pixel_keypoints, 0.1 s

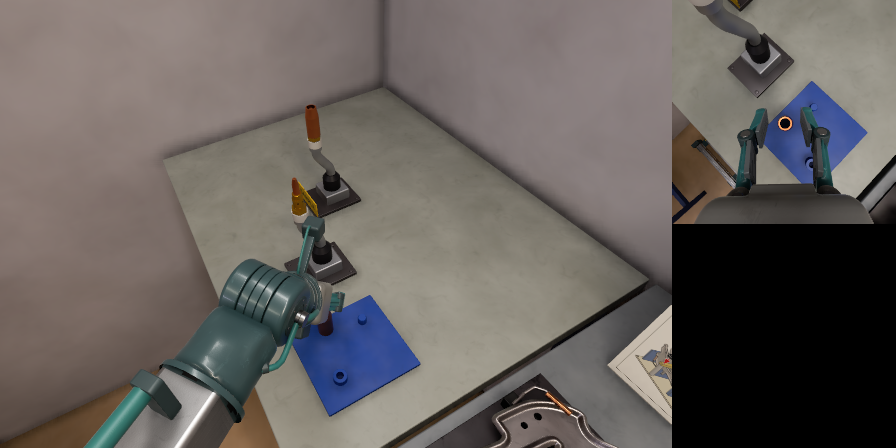R -23 112 645, 21 15 97, 96 14 -23, 42. Base. Camera 623, -7 -70 -71

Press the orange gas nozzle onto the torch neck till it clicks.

R464626530467615525505626525 B500500500
